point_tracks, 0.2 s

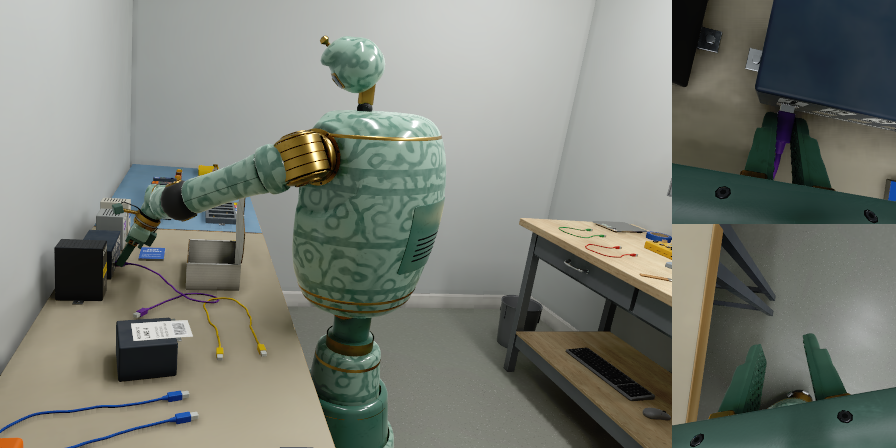R -71 -21 1958, -34 74 58, 83 -5 55, 35. L -599 102 1570, -56 82 12, -22 -28 93, 14. Base. Camera 627, 11 -96 -26
0: (326.3, 190.3, 1.888)
1: (307.9, 217.2, 1.943)
2: (321.4, 216.6, 1.973)
10: (142.7, 224.2, 1.556)
11: (121.4, 257.5, 1.586)
12: (119.8, 261.6, 1.554)
base: (0.000, 0.000, 0.000)

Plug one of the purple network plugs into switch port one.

0: (325.9, 190.3, 1.888)
1: (307.6, 217.2, 1.943)
2: (321.1, 216.6, 1.973)
10: (139.5, 224.6, 1.555)
11: (117.2, 258.2, 1.578)
12: (116.2, 260.7, 1.559)
